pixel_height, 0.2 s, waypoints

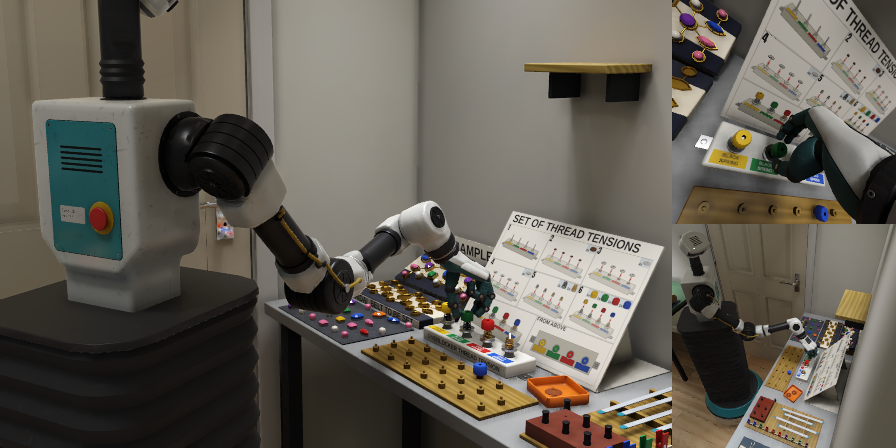R 265 532 1667, 0 100 1, 96 0 28, 30, tips 13 24 124, 24 68 125, 6 70 126, -10 43 57, -22 41 51. Base. Camera 617, 0 20 98, 100 1 0

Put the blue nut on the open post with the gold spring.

R465304097500500500505t502498500i500503501m500502500r500498506l501499504 B500500500
